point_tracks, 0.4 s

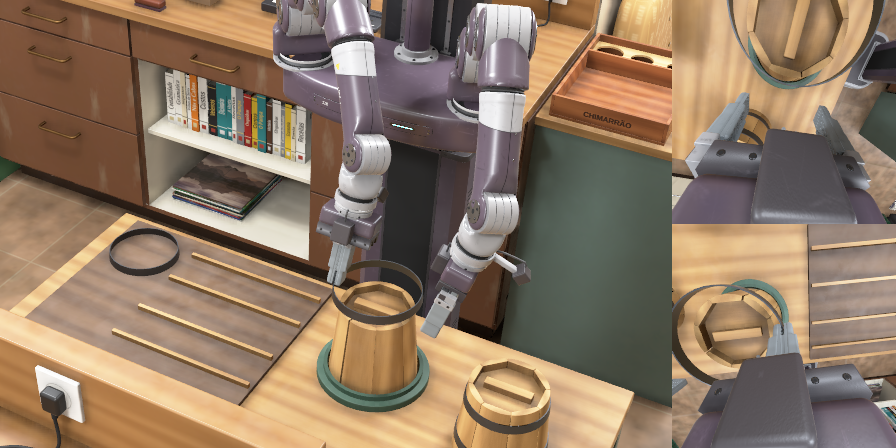R 2 87 1855, -21 89 41, -92 -33 23, 2. L 172 141 1804, -30 71 64, 37 -53 76, 94. Base. Camera 2149, 3 -81 -59
0: (351.7, 210.8, 1.807)
1: (342.2, 276.3, 1.853)
2: (330.1, 271.9, 1.858)
10: (466.8, 258.2, 1.727)
11: (449.8, 288.4, 1.848)
12: (428.9, 329.3, 1.761)
base: (0.000, 0.000, 0.000)

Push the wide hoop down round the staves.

0: (348.5, 226.2, 1.826)
1: (338.1, 290.4, 1.872)
2: (327.4, 286.4, 1.877)
10: (449.7, 267.2, 1.751)
11: (434.7, 296.6, 1.871)
12: (412.8, 337.2, 1.784)
